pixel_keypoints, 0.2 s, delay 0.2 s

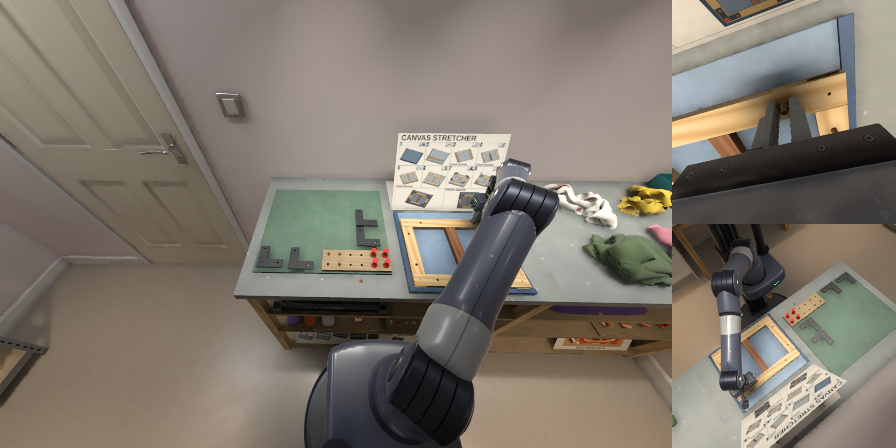R 536 -12 850, 0 65 76, 100 1 -1, 16. Base. Camera 682, 0 -65 -76

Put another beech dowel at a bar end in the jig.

R658456490635491492647491491 B500500500
